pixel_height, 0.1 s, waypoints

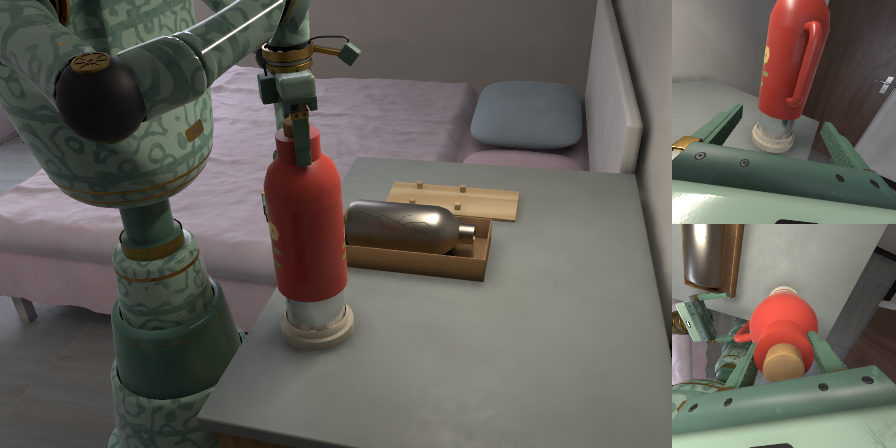R -81 390 891, 0 100 0, 25 0 -97, 65. L -100 581 1042, 13 1 -99, -99 0 -13, 110. Base. Camera 729, -3 51 86, 100 7 0

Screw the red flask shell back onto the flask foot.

R300174295500500500490 L301210148500500499500 B500499500
